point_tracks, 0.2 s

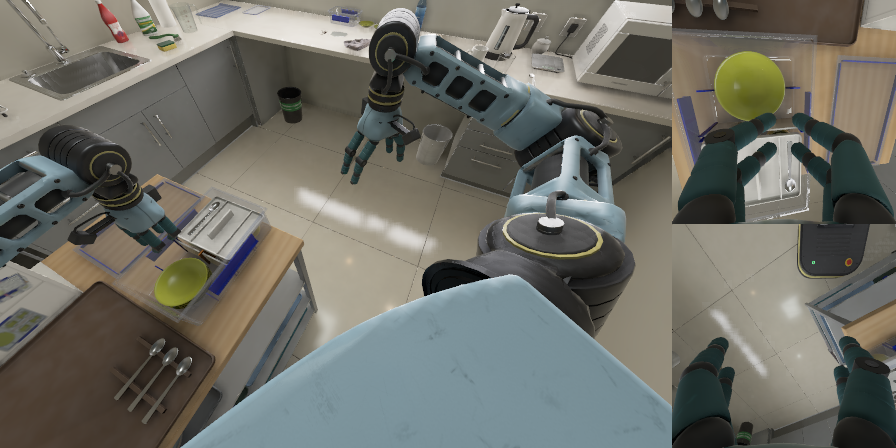R 85 -140 510, 0 56 83, -83 46 -31, 112, tips 19 -66 131, 19 66 131, -19 66 131, -19 -66 131. L -390 31 489, -21 57 80, -88 -46 10, 16, tips 19 16 131, 19 -16 131, -19 -16 131, -19 16 131. Base. Camera 578, 0 -55 -83
0: (381.5, 110.1, 0.410)
1: (394.1, 151.2, 0.530)
2: (348.7, 172.8, 0.489)
3: (0.019, -0.066, 0.131)
4: (0.019, 0.066, 0.131)
5: (-0.019, 0.066, 0.131)
6: (-0.019, -0.066, 0.131)
10: (126.8, 202.0, 0.393)
11: (149.7, 233.4, 0.491)
12: (163.1, 241.0, 0.487)
13: (0.019, 0.016, 0.131)
14: (0.019, -0.016, 0.131)
15: (-0.019, -0.016, 0.131)
16: (-0.019, 0.016, 0.131)
base: (0.000, 0.000, 0.000)

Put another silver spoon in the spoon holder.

0: (381.6, 110.1, 0.410)
1: (394.2, 151.1, 0.530)
2: (348.8, 172.8, 0.490)
10: (90.8, 243.2, 0.352)
11: (128.7, 269.1, 0.452)
12: (142.2, 277.2, 0.447)
16: (-0.019, 0.016, 0.130)
